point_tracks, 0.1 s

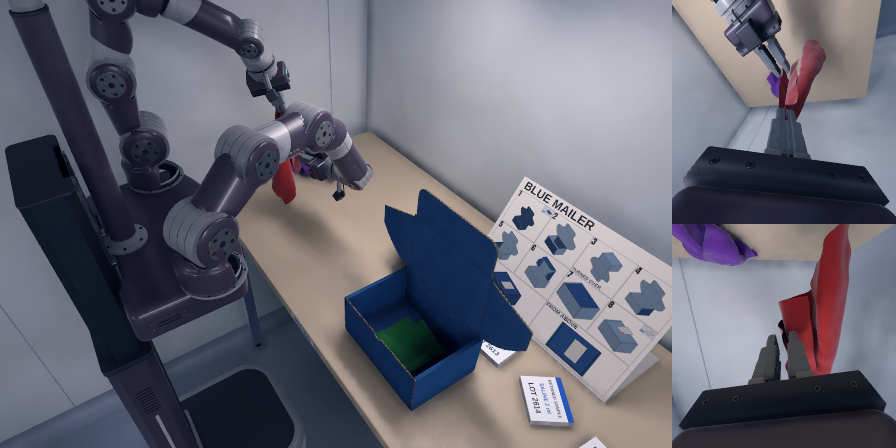R -87 -194 1382, -64 -31 71, -72 57 -40, 16. L -142 -305 1247, 20 42 89, -97 19 13, 2. Base. Camera 951, -3 -75 -66
0: (330.8, 164.4, 1.297)
1: (308.9, 151.6, 1.389)
2: (299.5, 158.0, 1.375)
10: (264.0, 71.5, 1.141)
11: (275.4, 105.0, 1.249)
12: (283.5, 103.1, 1.246)
base: (0.000, 0.000, 0.000)

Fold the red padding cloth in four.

0: (327.8, 163.1, 1.306)
1: (306.3, 150.4, 1.398)
2: (296.9, 156.8, 1.384)
10: (264.0, 71.5, 1.141)
11: (275.6, 104.9, 1.249)
12: (283.1, 103.2, 1.246)
